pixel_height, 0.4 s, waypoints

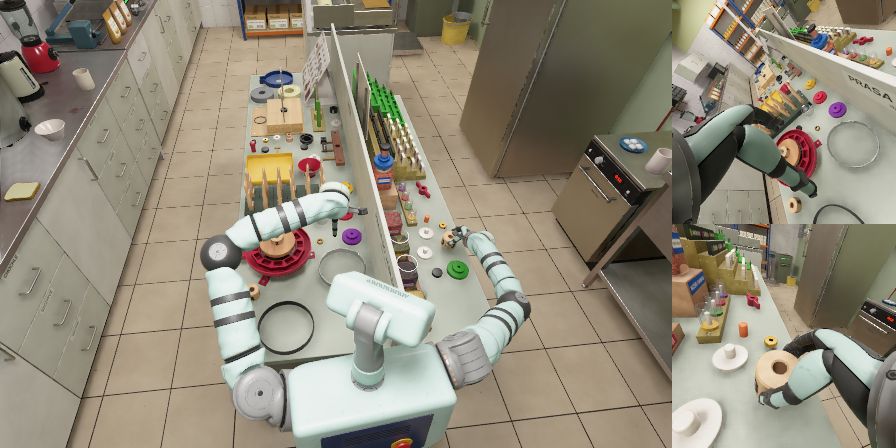R 454 1164 986, -49 82 29, 50 0 87, 52, tips 12 5 105, 18 70 105, 3 70 105. L -11 826 765, 0 100 0, 19 0 -98, 81, tips 13 10 103, 18 -89 104, 3 -90 105. Base. Camera 1221, 0 74 67, 100 0 0

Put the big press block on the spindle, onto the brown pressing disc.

R446227143500502501485t501522497i500485498m500490498 L330220395500500500500 B500500500
